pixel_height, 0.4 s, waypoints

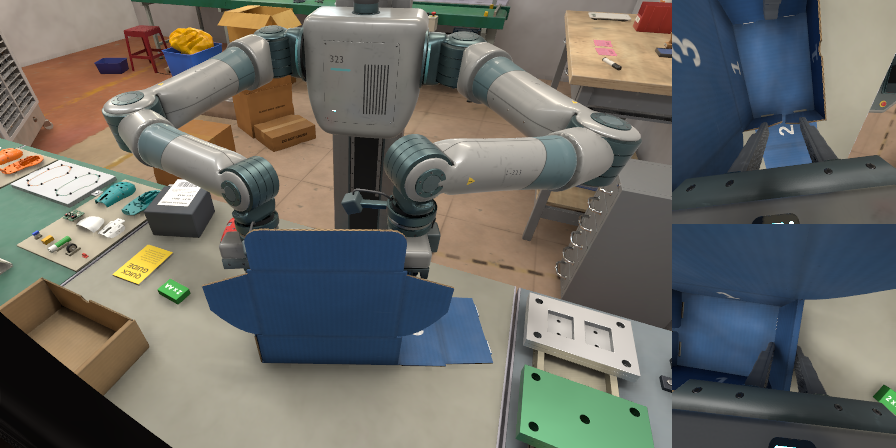R -119 562 437, 6 98 -17, -100 7 2, 35. L 101 509 424, 0 100 0, 3 0 100, 57. Base. Camera 595, -1 63 78, 100 1 0

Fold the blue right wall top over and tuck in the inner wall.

R270305035463502509483 L397302073501500499499 B500500500
